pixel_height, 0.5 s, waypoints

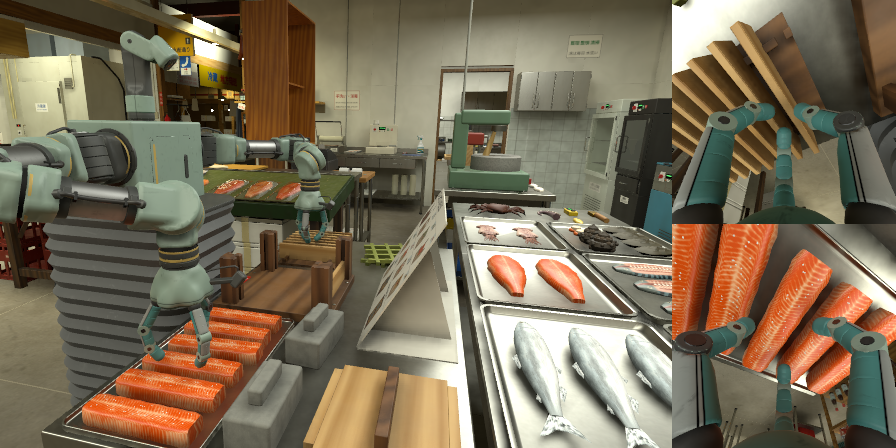R -245 368 611, 0 100 0, -24 0 -97, 70, tips 0 -44 147, 37 21 147, -37 21 147. L -77 344 1228, 0 100 0, -24 0 -97, 25, tips 0 21 147, 18 -10 146, -18 -10 146. Base. Camera 427, 0 24 97, 100 -1 0

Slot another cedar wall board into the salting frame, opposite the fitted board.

R186347060500500500501t500500500i500500500m500500500 L309245054502499500499t500500500i500500500m500500500 B500500500
